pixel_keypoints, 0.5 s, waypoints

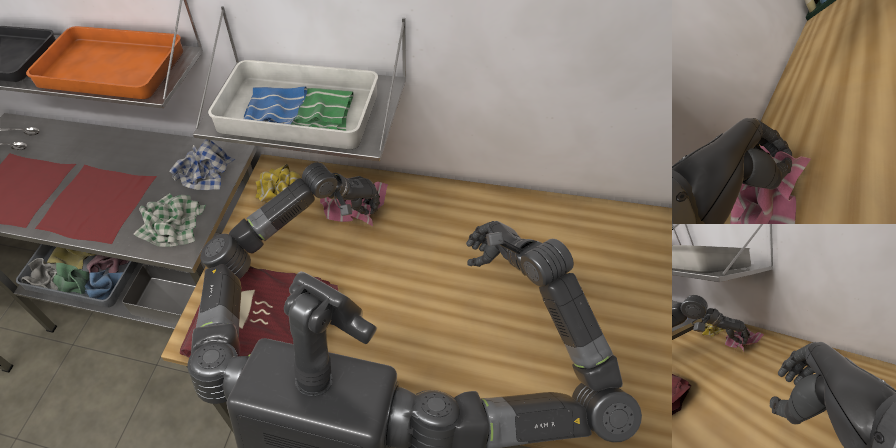R 301 62 1259, -47 42 77, 17 -82 55, 32, tips 15 23 124, 21 70 125, 4 70 125, -13 70 122, -28 73 109. L 86 -36 1605, 15 57 81, -88 45 -16, 0, tips 16 -46 121, 21 -60 125, 4 -58 124, -13 -55 122, -28 -57 110. Base. Camera 1293, -10 -62 -78

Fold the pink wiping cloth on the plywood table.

R673507500634553501635528498t500500500i500500500m500500500r500500500l500500500 L525440493526483493532478493t501489496i499511496m500504498r500501500l500501500 B500500500
